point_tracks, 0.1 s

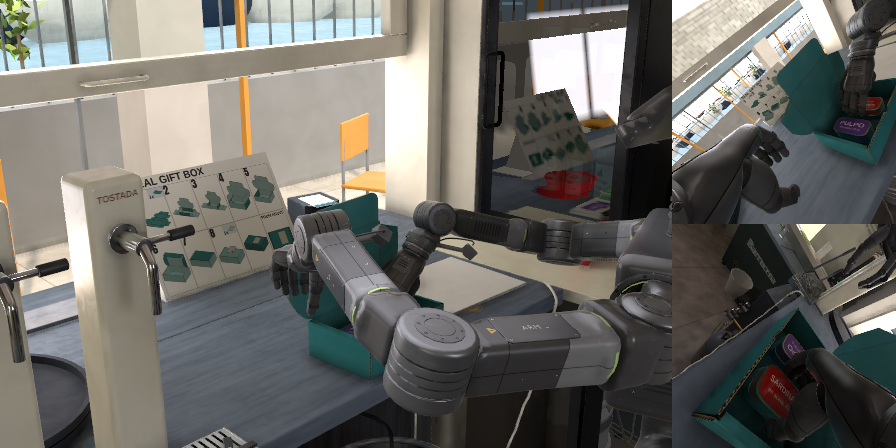R 118 193 1607, -16 88 45, -61 28 -75, 66, tips 15 6 124, 21 87 126, 4 87 126, -13 88 122, -28 89 109. L -50 124 1323, -7 84 53, 32 52 -79, 41, tips 15 -18 124, 21 -75 125, 4 -75 125, -13 -75 122, -28 -78 109. Base. Camera 729, -2 -95 -31
0: (404.6, 267.2, 1.552)
1: (404.1, 309.5, 1.639)
2: (381.0, 324.8, 1.575)
3: (0.015, 0.006, 0.124)
4: (0.021, 0.087, 0.126)
5: (0.004, 0.087, 0.126)
6: (-0.013, 0.088, 0.122)
7: (-0.028, 0.089, 0.109)
10: (308.7, 237.4, 1.259)
11: (310.6, 307.8, 1.299)
12: (300.2, 286.0, 1.347)
13: (0.015, -0.018, 0.124)
14: (0.021, -0.075, 0.125)
15: (0.004, -0.075, 0.125)
16: (-0.013, -0.075, 0.122)
17: (-0.028, -0.078, 0.109)
base: (0.000, 0.000, 0.000)

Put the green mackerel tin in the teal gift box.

0: (406.5, 242.3, 1.540)
1: (406.9, 286.2, 1.628)
2: (381.5, 300.8, 1.561)
3: (0.015, 0.004, 0.124)
4: (0.021, 0.089, 0.126)
5: (0.004, 0.089, 0.126)
6: (-0.013, 0.090, 0.122)
7: (-0.028, 0.092, 0.108)
10: (308.7, 237.3, 1.259)
11: (310.6, 307.6, 1.298)
12: (300.3, 286.0, 1.347)
13: (0.015, -0.019, 0.124)
16: (-0.013, -0.076, 0.122)
